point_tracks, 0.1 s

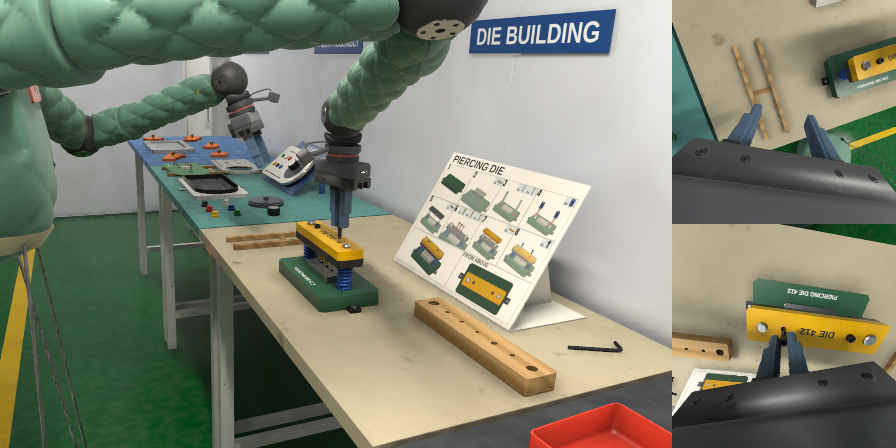R 8 -6 1162, -4 96 26, -71 -21 67, 11. L -180 -157 1452, 36 91 20, -10 25 -96, 60. Base. Camera 1315, 4 -96 -26
0: (341.5, 159.8, 1.131)
1: (344.7, 221.5, 1.152)
2: (333.4, 218.2, 1.173)
10: (242.9, 113.8, 1.428)
11: (258.5, 162.1, 1.413)
12: (265.5, 157.3, 1.490)
base: (0.000, 0.000, 0.000)

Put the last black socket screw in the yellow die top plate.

0: (341.6, 162.7, 1.130)
1: (342.3, 223.8, 1.155)
2: (334.9, 221.5, 1.169)
10: (242.9, 113.8, 1.427)
11: (258.5, 162.1, 1.413)
12: (265.5, 157.4, 1.490)
